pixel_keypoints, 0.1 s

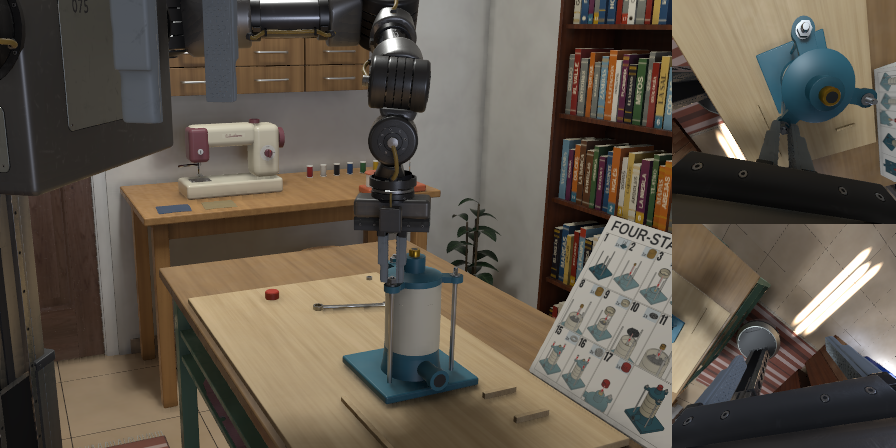R -94 -83 472, 0 97 26, -22 25 -94, 110. L 86 76 1144, 1 97 26, 99 3 -15, 13. Base. Camera 579, 0 -97 -26

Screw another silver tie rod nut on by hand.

R341082500 L555458500562575495547570505 B500500500
